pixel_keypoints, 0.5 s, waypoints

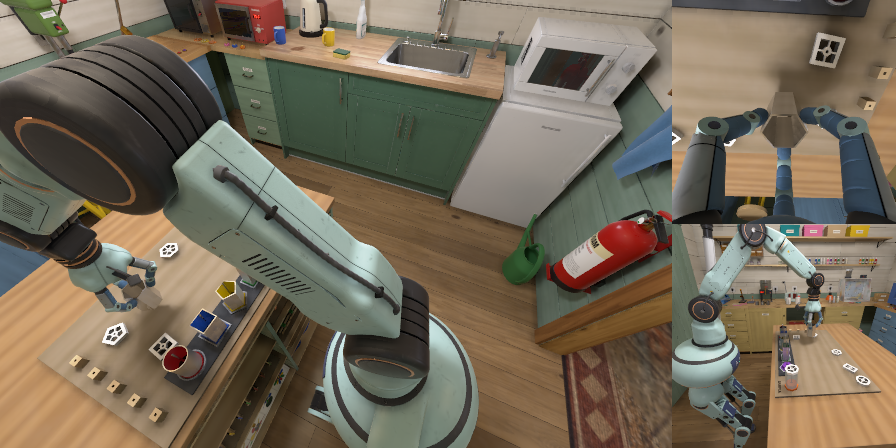R -449 147 574, -1 62 79, -78 49 -39, 41, tips 0 -29 146, 25 14 146, -24 14 146. Base. Camera 669, 0 -62 -78

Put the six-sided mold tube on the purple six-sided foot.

R325456459363504465345525465t500509497i490494496m512493495 B500500500
